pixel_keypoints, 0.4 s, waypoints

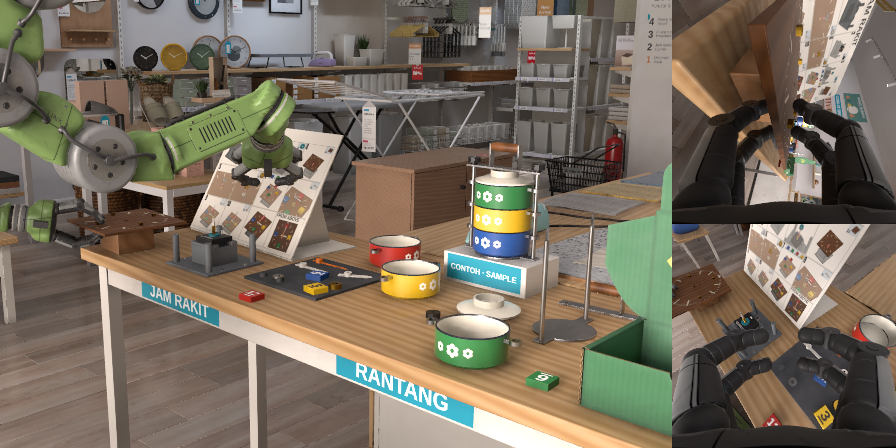R -134 -93 1562, -8 39 92, 100 -2 10, 28, tips 18 -22 130, 18 22 131, -18 22 130, -18 -22 130. L -537 5 1815, 95 11 29, 16 -97 -17, 17, tips 18 17 146, 18 -17 147, -18 -17 147, -18 17 147. Base. Camera 462, 0 -98 -22

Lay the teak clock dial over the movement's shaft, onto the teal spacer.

R431383500417427500445427500t500500500i500500501m500501501r500500501 L207493500264495501262509499t500491500i500510499m500510499r500490499 B500500500
